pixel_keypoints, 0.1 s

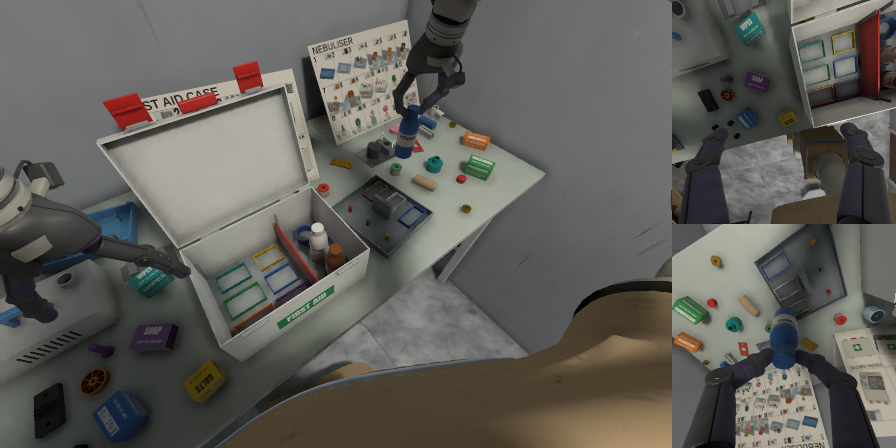R 162 -240 551, -5 40 91, -98 17 -13, 19, tips 0 -18 145, 0 17 146. L -270 82 322, 0 61 79, 92 -30 23, 126, tips 0 75 146, 0 -74 147. Base. Camera 567, 0 -61 -79

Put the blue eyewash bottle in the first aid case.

R599243501582328499571329503t500524489i500466482 L191513501344567501211631500 B486558511
